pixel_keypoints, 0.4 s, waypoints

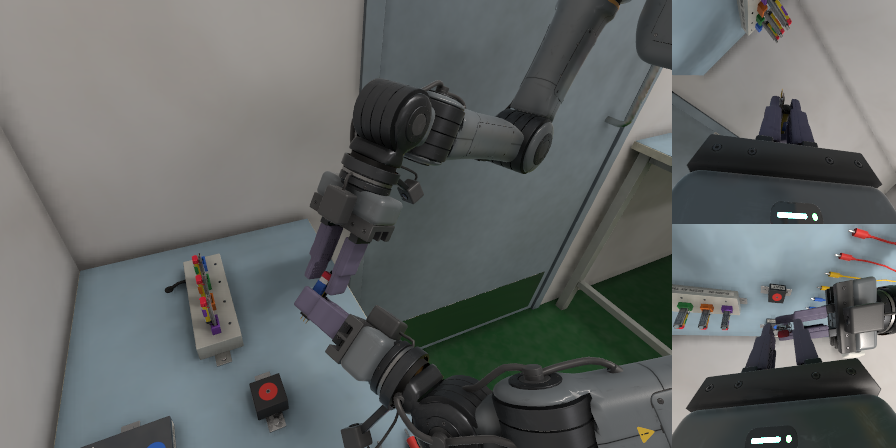R -11 66 482, -36 90 25, 71 44 -56, 28. L -30 99 484, -70 -43 56, -44 -35 -83, 14. Base. Camera 547, 2 -79 -61

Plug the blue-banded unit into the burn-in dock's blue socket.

R516445465 L549706500467623509484608490 B500500500
